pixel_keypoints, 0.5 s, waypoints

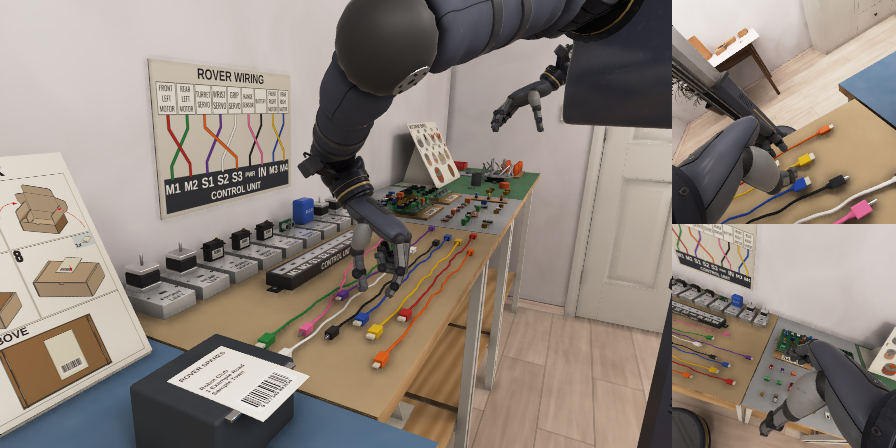R 491 -264 1221, -21 98 -4, -84 -16 53, 96, tips 15 -12 123, 21 106 124, 4 106 125, -13 107 122, -28 104 102. L 62 94 680, -10 99 10, -89 -14 44, 15, tips 15 -25 124, 15 -68 125, 6 -44 74, -10 -40 66, -21 -39 60. Base. Camera 335, 2 -97 -25

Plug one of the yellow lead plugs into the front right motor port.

R687290499 L549494507528606508552613505t500500500i500500500m500500500r500499499l500500500 B500500500
